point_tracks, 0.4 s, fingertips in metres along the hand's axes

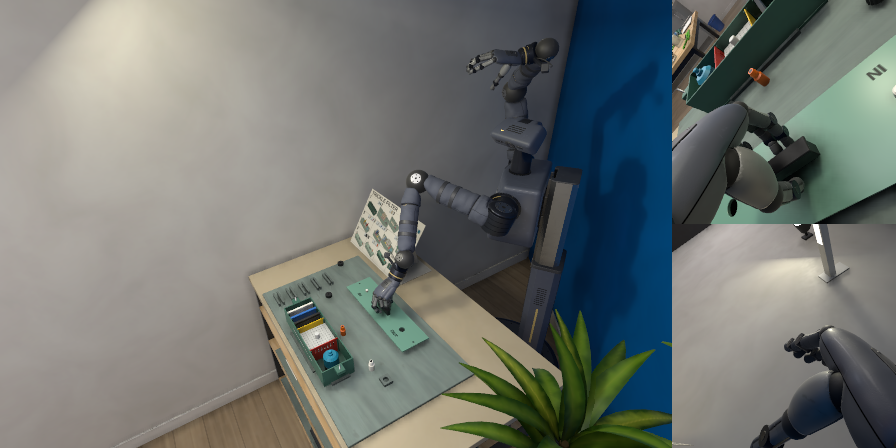R 526 -523 1463, -55 51 67, -84 -36 -41, 96, tips 15 -12 123, 21 106 124, 4 106 125, -13 107 122, -28 104 102. L 193 333 1632, 14 87 46, 88 -32 34, 34, tips 15 -22 124, 24 -72 126, 6 -71 125, -10 -40 66, -21 -39 59. Base. Camera 1219, -10 -84 -53
0: (508.8, 51.7, 1.383)
1: (492.0, 86.0, 1.487)
2: (469.8, 69.6, 1.439)
3 thumb: (0.015, -0.012, 0.123)
4 index: (0.021, 0.106, 0.124)
5 middle: (0.004, 0.106, 0.125)
6 ring: (-0.013, 0.107, 0.122)
7 little: (-0.028, 0.104, 0.102)
10: (380.4, 281.7, 1.576)
11: (388.6, 303.2, 1.641)
12: (377.3, 308.5, 1.623)
13 thumb: (0.015, -0.022, 0.124)
14 index: (0.024, -0.072, 0.126)
15 middle: (0.006, -0.071, 0.125)
16 ring: (-0.010, -0.040, 0.066)
17 little: (-0.021, -0.039, 0.059)
base: (0.000, 0.000, 0.000)

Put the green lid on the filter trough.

0: (508.8, 51.7, 1.383)
1: (492.0, 86.0, 1.487)
2: (469.8, 69.7, 1.439)
10: (380.5, 282.2, 1.578)
11: (387.8, 304.1, 1.641)
12: (378.3, 308.6, 1.625)
13 thumb: (0.015, -0.028, 0.124)
14 index: (0.024, -0.067, 0.125)
15 middle: (0.006, -0.068, 0.125)
16 ring: (-0.010, -0.040, 0.065)
